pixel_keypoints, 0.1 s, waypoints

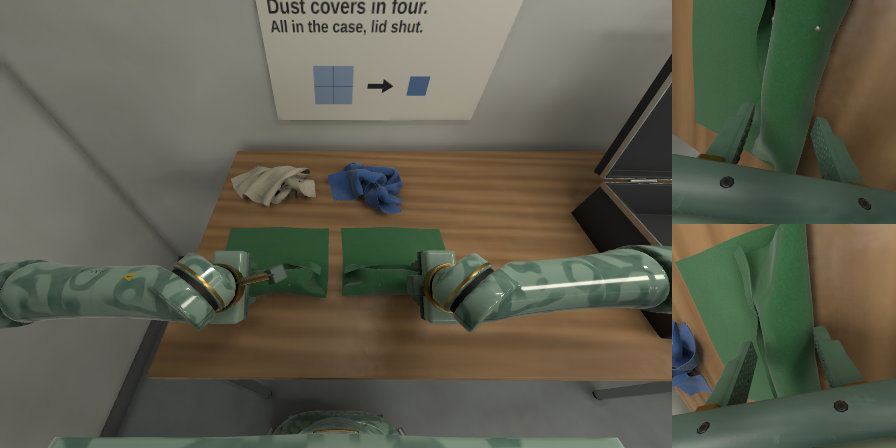R 166 117 512, 0 17 99, 0 99 -17, 55. L -173 118 512, -1 18 98, 0 98 -18, 56. Base. Head 0 52. Camera 516, 0 -62 -78

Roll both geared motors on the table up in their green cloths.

R602595528579560520580611526 L392592530415612525417561522 B500500500 E501499
